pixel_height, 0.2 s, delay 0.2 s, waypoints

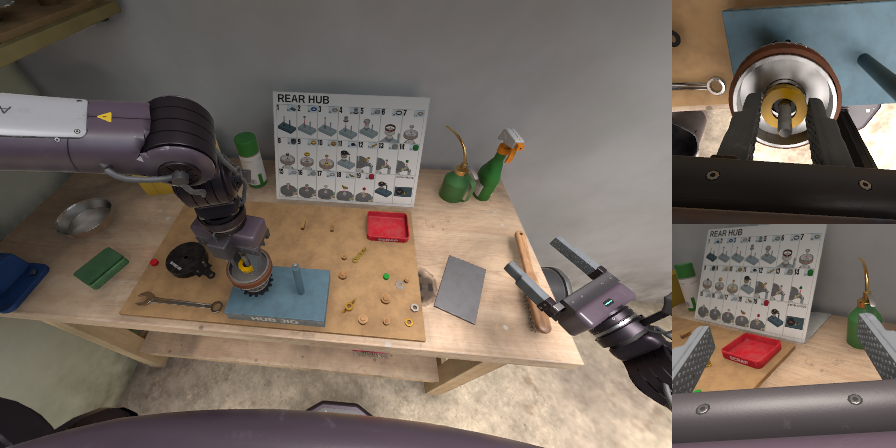R 359 409 258, -44 0 90, 90 0 44, 110. L -175 452 274, 0 100 0, 97 0 -23, 34. Base. Camera 623, 0 78 63, 100 0 0

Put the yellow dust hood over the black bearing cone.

R536256214 L246262166500502500495 B500500500
